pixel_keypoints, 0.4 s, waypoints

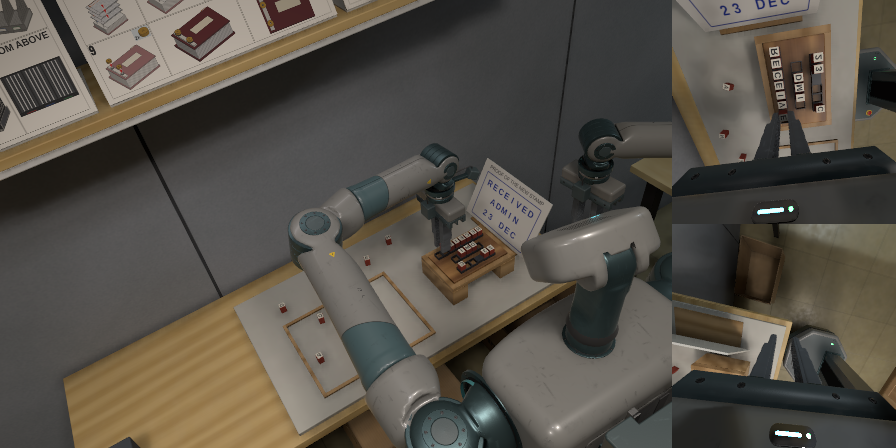R 586 13 1309, 17 71 68, 54 51 -67, 28. L 265 50 1376, 17 70 69, 47 56 -68, 15. Base. Camera 1968, -17 -71 -69

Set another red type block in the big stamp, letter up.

R752450500 L603478501608535503601526499 B500500500
